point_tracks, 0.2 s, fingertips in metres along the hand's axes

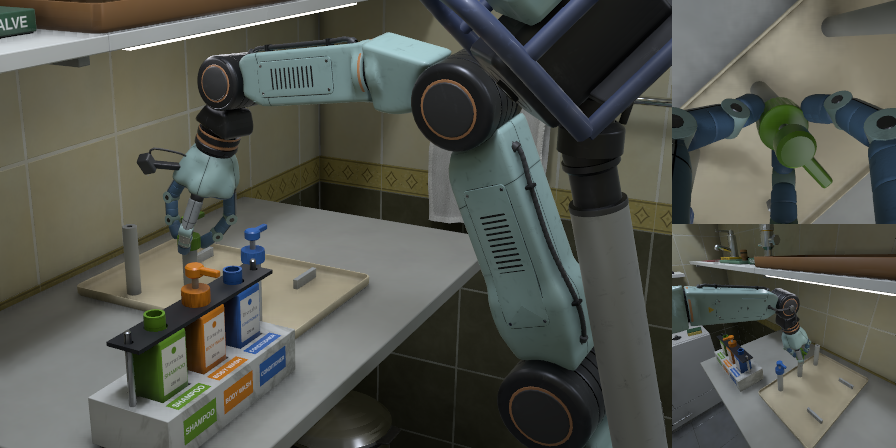R -212 20 1382, -31 84 46, 13 -44 89, 29, tips 0 -23 146, 19 11 146, -20 11 146. Base. Camera 1428, 0 -95 -32
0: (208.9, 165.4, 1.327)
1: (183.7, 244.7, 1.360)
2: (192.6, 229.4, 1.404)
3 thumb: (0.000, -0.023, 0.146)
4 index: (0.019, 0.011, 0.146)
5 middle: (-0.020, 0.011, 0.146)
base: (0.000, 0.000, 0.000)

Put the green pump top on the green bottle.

0: (210.5, 153.9, 1.320)
1: (185.2, 230.9, 1.360)
2: (191.4, 220.3, 1.390)
3 thumb: (0.000, -0.016, 0.143)
4 index: (0.010, 0.006, 0.142)
5 middle: (-0.011, 0.006, 0.141)
